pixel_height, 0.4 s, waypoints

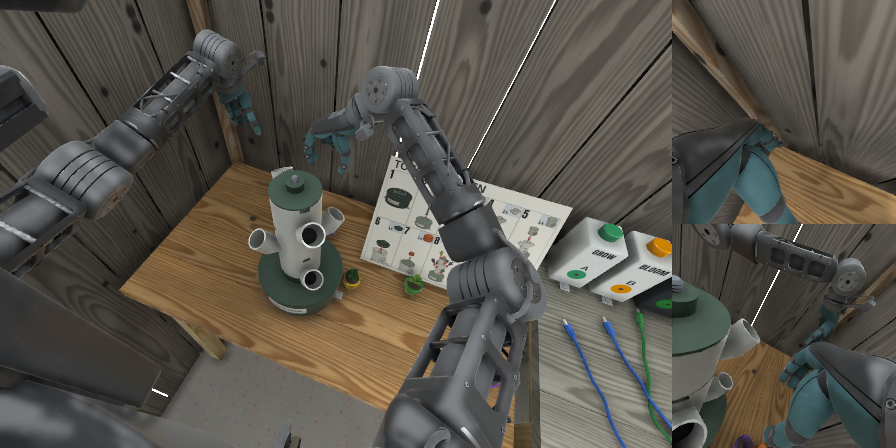R 6 465 529, -1 100 -1, -87 0 49, 59, tips 15 10 124, 24 84 125, 6 84 125, -10 40 66. L -205 521 730, 30 94 -17, 46 -30 -83, 96, tips 16 17 120, 21 -108 123, 4 -112 123, -12 -112 119. Base. Camera 779, 4 79 61, 100 -5 0

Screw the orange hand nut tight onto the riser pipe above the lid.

R334183180500532500501t500500500i500501500m500500500r500500500 L250124258t500501500i501496497m500499500r500500500 B500500500
